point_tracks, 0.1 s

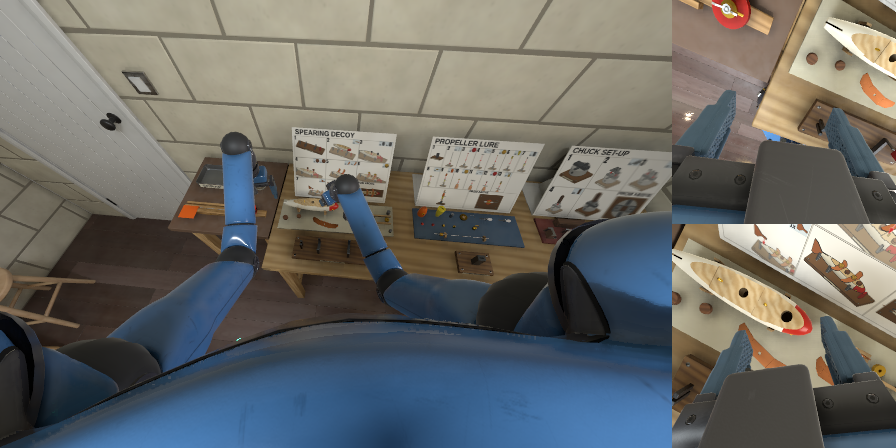R -21 -103 893, -23 4 97, 83 -51 22, 72. L -270 -102 804, 0 49 87, 99 -13 7, 94. Camera 863, 0 -49 -87
0: (337.1, 191.7, 0.776)
1: (320.0, 202.7, 0.882)
2: (339.4, 191.6, 0.903)
10: (248.5, 171.6, 0.699)
11: (275.8, 192.7, 0.808)
12: (243.6, 196.4, 0.800)

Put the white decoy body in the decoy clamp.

0: (328.3, 190.2, 0.793)
1: (315.0, 206.0, 0.898)
2: (328.3, 188.7, 0.919)
10: (248.5, 171.7, 0.699)
11: (275.8, 192.8, 0.808)
12: (243.6, 196.5, 0.800)
